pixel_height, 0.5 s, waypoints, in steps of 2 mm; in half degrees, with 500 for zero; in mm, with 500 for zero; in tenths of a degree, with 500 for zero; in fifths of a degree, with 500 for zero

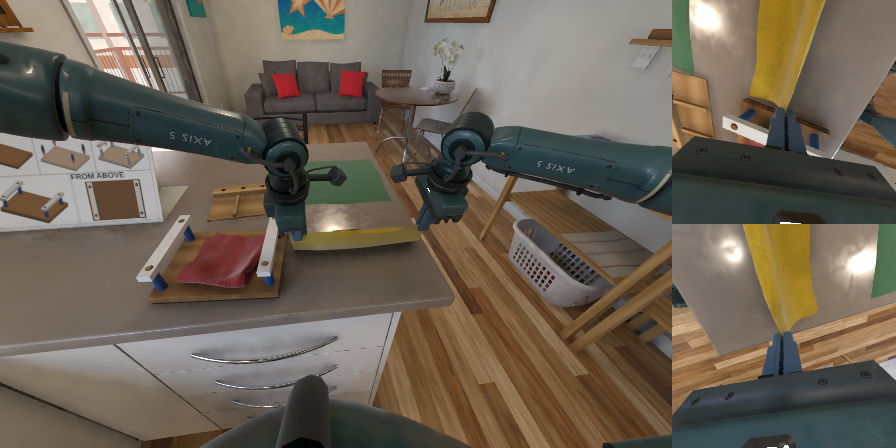R 188 337 408, -3 97 23, -13 -23 96, 2. L -81 337 376, -3 97 24, 12 24 -96, 2. Base. Head -5 40. Camera 1328, 0 64 77, 100 0 0

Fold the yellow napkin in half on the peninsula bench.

R428262469511500502503 L299274469511500501502 B500500500
